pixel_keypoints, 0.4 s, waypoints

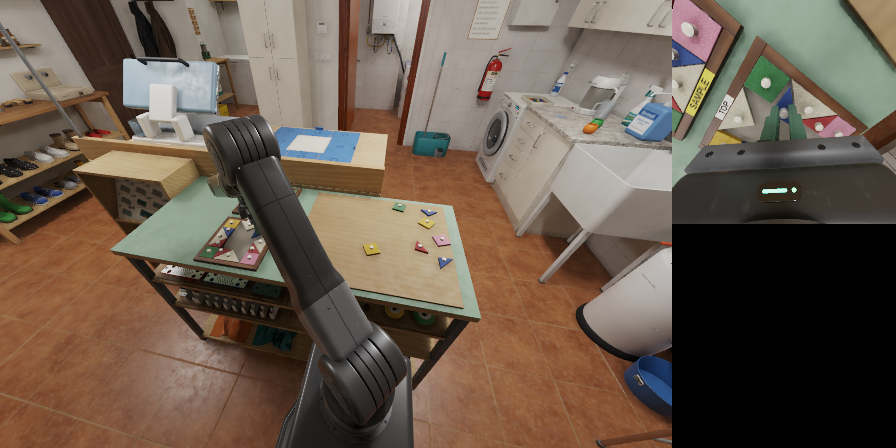R -297 19 900, 0 74 67, 51 57 -64, 12. Base. Head 11 42. Camera 666, 0 -74 -67

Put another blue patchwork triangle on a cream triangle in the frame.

R416474516422508510424513519 B500500500
